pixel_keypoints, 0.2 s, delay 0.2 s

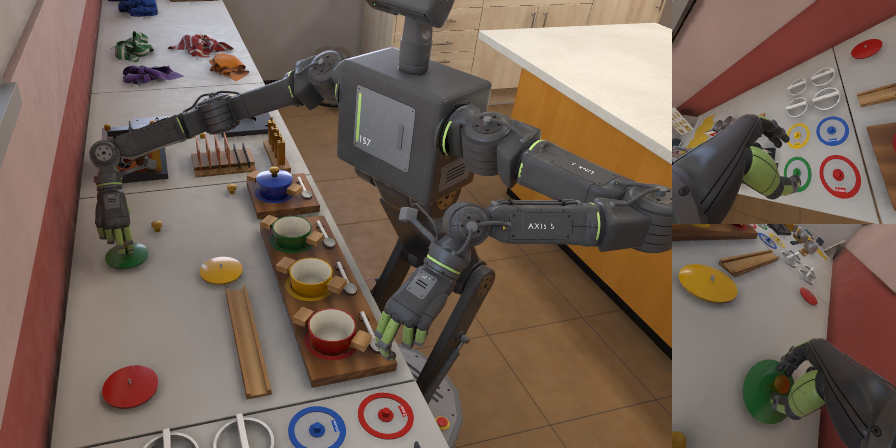R -520 50 1475, -4 83 56, 31 54 -78, 34, tips 15 23 124, 24 71 126, 6 71 125, -10 40 66, -21 39 59. L 109 192 984, -4 83 56, 73 -36 58, 52, tips 15 -13 124, 24 -81 126, 6 -80 125, -10 -40 66, -22 -39 60. Base. Camera 936, 4 -83 -56

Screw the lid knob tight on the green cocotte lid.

R282467500289522496290535504t500511501i500494500m501489500r500500500l500500500 Lt500500500m500500500r500500500l500500500 B500500500
